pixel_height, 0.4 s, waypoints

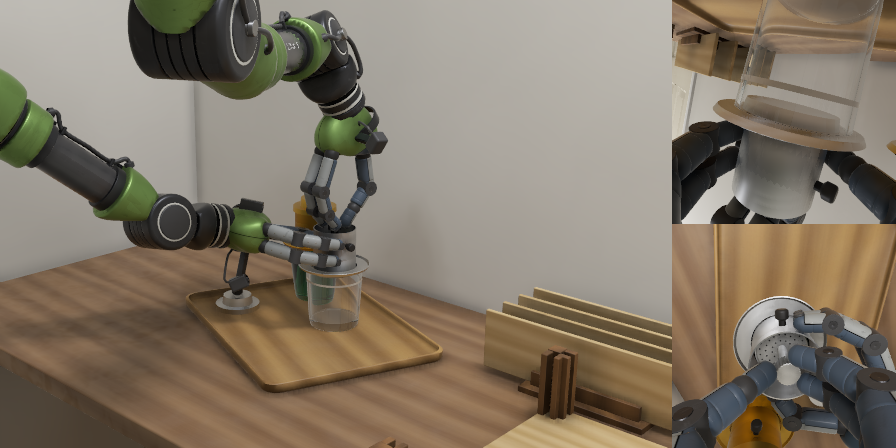R 5 373 1293, -9 99 -7, -80 -12 -59, 10, tips 0 -14 146, 12 12 146, -12 16 147. L -4 417 1293, 98 19 -5, 2 15 99, 53, tips 0 34 145, 12 -34 146, -12 -37 147. Base. Camera 532, 0 28 96, 100 -1 0

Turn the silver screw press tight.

R337216159499614499490t500512495i500492497m500489497 L330247115500500500486t500489497i500510498m500512498 B500500500
